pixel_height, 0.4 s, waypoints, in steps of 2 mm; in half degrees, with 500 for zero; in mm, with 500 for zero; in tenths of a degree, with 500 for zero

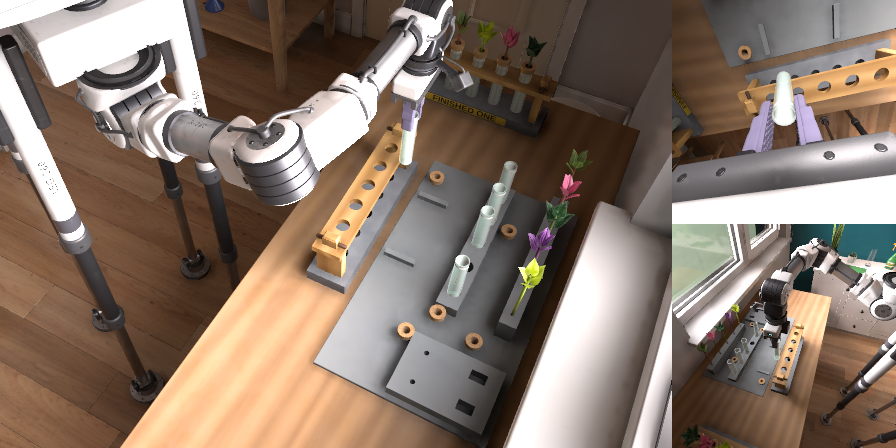R 146 854 879, 0 100 -1, -46 -1 -89, 24. Base. Camera 1880, 1 80 60, 100 -1 0

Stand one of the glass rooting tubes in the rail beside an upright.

R396100510500500500496 B500500500
